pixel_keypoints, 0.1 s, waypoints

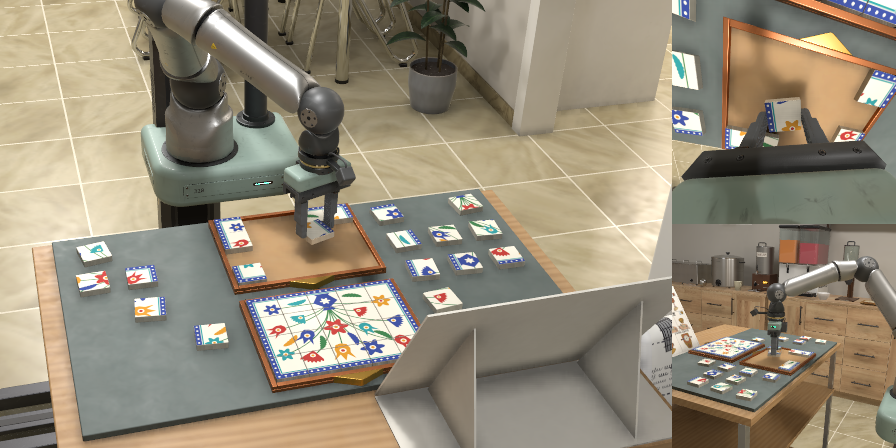R -36 2 1863, -5 84 54, -80 29 -53, 48. Base. Camera 1069, 5 -84 -54

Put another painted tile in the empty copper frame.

R508397524520482518490489528
